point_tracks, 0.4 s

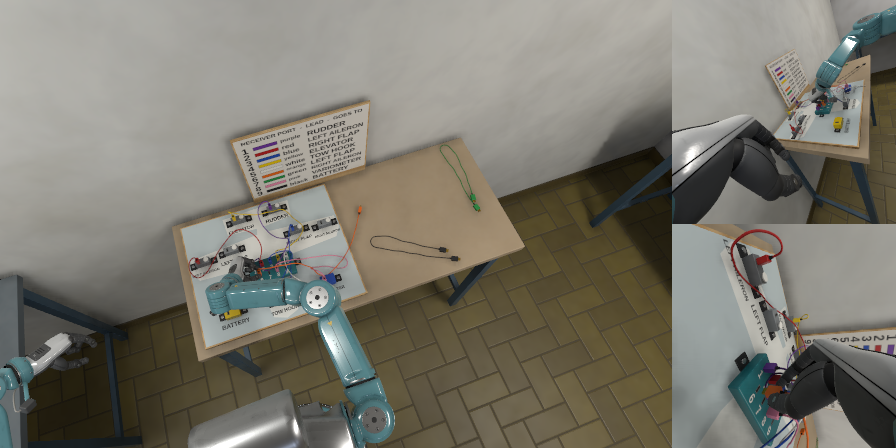R -252 153 1351, 55 18 82, -34 -84 42, 4, tips 16 33 124, 16 60 126, 7 45 65. L -639 330 1090, 32 35 88, -35 91 -23, 14, tips 15 -26 124, 15 -68 126, 7 -43 74. Base. Camera 1356, -2 -43 -90
0: (227.4, 267.4, 1.253)
1: (256.8, 274.4, 1.346)
2: (254.9, 267.6, 1.356)
3: (0.016, 0.033, 0.124)
4: (0.016, 0.060, 0.126)
5: (0.007, 0.045, 0.065)
10: (43.4, 347.2, 0.984)
11: (83.5, 357.9, 1.086)
12: (90.0, 344.9, 1.093)
13: (0.015, -0.026, 0.124)
14: (0.015, -0.068, 0.126)
15: (0.007, -0.043, 0.074)
base: (0.000, 0.000, 0.000)

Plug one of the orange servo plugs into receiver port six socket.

0: (228.3, 268.5, 1.254)
1: (257.2, 274.1, 1.350)
2: (255.4, 268.6, 1.358)
3: (0.017, 0.040, 0.122)
4: (0.017, 0.052, 0.124)
10: (43.5, 347.2, 0.984)
11: (83.5, 357.9, 1.086)
12: (90.0, 344.8, 1.093)
13: (0.015, -0.026, 0.125)
